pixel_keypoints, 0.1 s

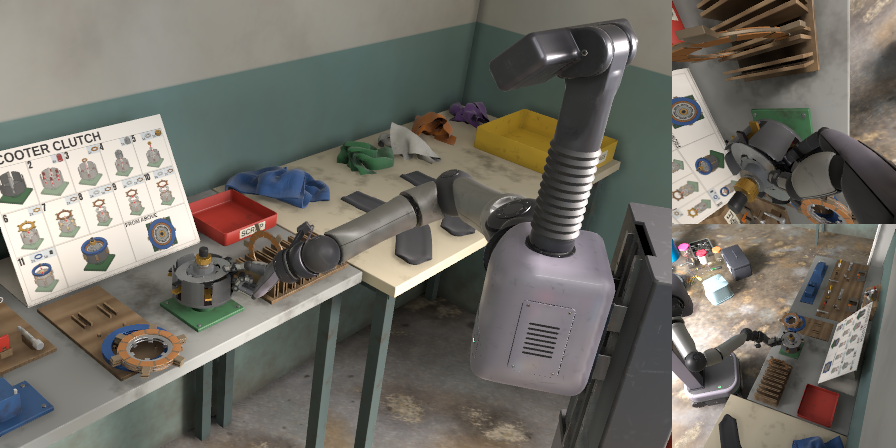R -210 91 1545, -96 -25 11, -17 86 47, 0, tips 13 37 103, 13 50 105, 5 38 53, -8 35 48. Base. Camera 919, 10 -88 -47

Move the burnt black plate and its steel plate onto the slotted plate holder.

R449598503393561500391574500t502517491i502483493m500500500r500500499 B500500500
